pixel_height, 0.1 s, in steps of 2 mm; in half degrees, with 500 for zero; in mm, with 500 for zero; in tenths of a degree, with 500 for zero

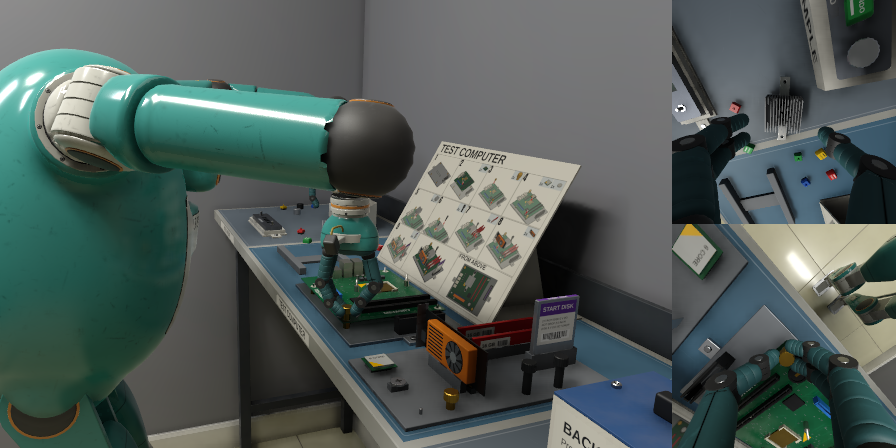R 26 329 836, 1 100 -2, -94 1 34, 7, tips 0 -13 146, 12 9 146, -12 13 146. L 0 284 1454, -1 100 1, 100 1 2, 75, tips 0 47 145, 12 -46 146, -12 -46 147. Base. Camera 1223, 0 23 97, 100 -2 0

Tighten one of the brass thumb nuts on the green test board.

R346304447501553500493t500513494i500492496m500490496 L333201469500500500501t500500500i500501500m500500500 B500500500
